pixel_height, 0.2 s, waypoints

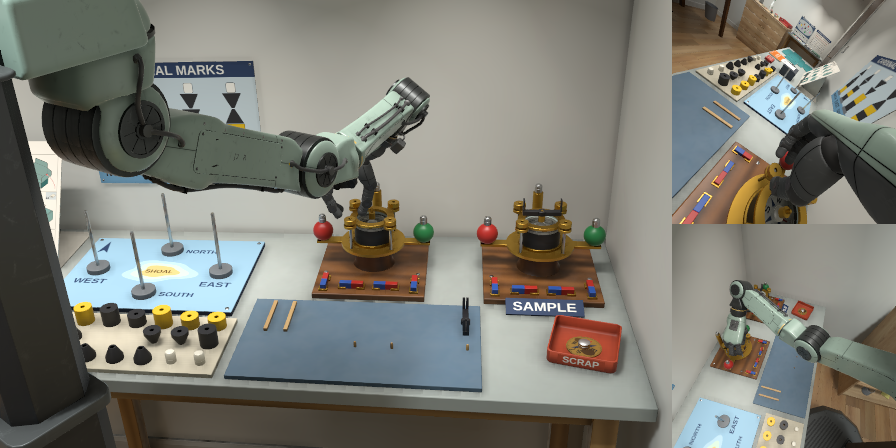R -12 712 1446, 0 100 0, -99 0 16, 30, tips 19 31 148, 31 80 149, 8 81 149, -13 49 79. Base. Camera 878, -3 46 89, 100 6 0

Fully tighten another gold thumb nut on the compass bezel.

R349215149499499500501t500500500i500500500m500500500r500500499 B500500500
